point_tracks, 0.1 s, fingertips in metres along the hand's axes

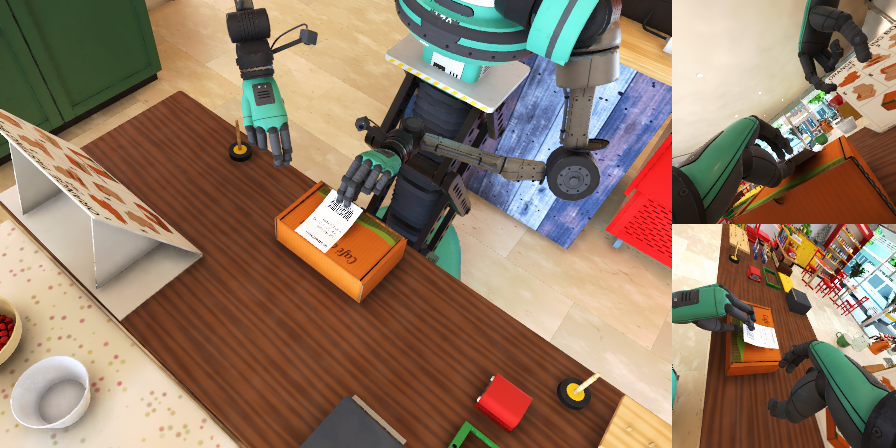R -109 -144 974, -1 61 79, 26 77 -59, 49, tips 15 15 124, 24 80 126, 6 79 125, -10 41 66, -22 39 60. L 21 -46 985, -51 86 -4, 24 18 95, 9, tips 15 -35 124, 23 -59 126, 6 -59 125, -10 -41 65, -22 -40 57. Base. Camera 1750, 6 -60 -80
0: (271.6, 96.2, 0.879)
1: (274.0, 135.0, 0.994)
2: (281.0, 159.6, 0.954)
3 thumb: (0.015, 0.015, 0.124)
4 index: (0.024, 0.080, 0.126)
5 middle: (0.006, 0.079, 0.125)
6 ring: (-0.010, 0.041, 0.066)
7 little: (-0.022, 0.039, 0.060)
10: (377.3, 146.1, 0.990)
11: (347.3, 201.0, 0.999)
12: (344.0, 197.6, 0.972)
13 thumb: (0.015, -0.035, 0.124)
14 index: (0.023, -0.059, 0.126)
15 middle: (0.006, -0.059, 0.125)
16 ring: (-0.010, -0.041, 0.065)
17 little: (-0.022, -0.040, 0.057)
base: (0.000, 0.000, 0.000)

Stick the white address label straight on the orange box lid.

0: (284.1, 115.6, 0.863)
1: (279.1, 154.7, 0.974)
2: (293.8, 176.2, 0.943)
3 thumb: (0.015, 0.018, 0.124)
4 index: (0.024, 0.074, 0.126)
5 middle: (0.006, 0.074, 0.125)
6 ring: (-0.010, 0.041, 0.067)
7 little: (-0.021, 0.039, 0.060)
10: (376.8, 145.7, 0.981)
11: (348.0, 201.7, 1.002)
12: (343.1, 198.5, 0.967)
13 thumb: (0.015, -0.031, 0.125)
14 index: (0.023, -0.061, 0.125)
15 middle: (0.006, -0.061, 0.125)
17 little: (-0.022, -0.040, 0.058)
